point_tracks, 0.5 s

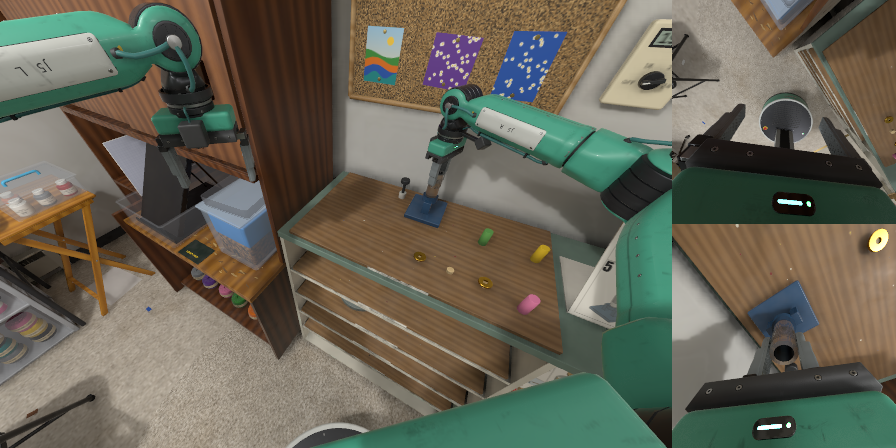R 298 -135 709, 0 74 67, -77 43 -47, 35. L -223 -90 455, 0 74 68, 98 -14 15, 110. Base. Camera 1381, 0 -74 -68
0: (448.3, 137.7, 0.628)
1: (440.7, 174.3, 0.721)
2: (430.2, 180.6, 0.696)
10: (192.3, 109.1, 0.374)
11: (252.9, 172.3, 0.464)
12: (180.9, 179.6, 0.445)
base: (0.000, 0.000, 0.000)

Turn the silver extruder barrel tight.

0: (449.1, 138.2, 0.627)
1: (437.0, 172.1, 0.731)
2: (435.7, 183.8, 0.684)
10: (192.1, 109.1, 0.373)
11: (252.8, 172.3, 0.464)
12: (180.9, 179.6, 0.445)
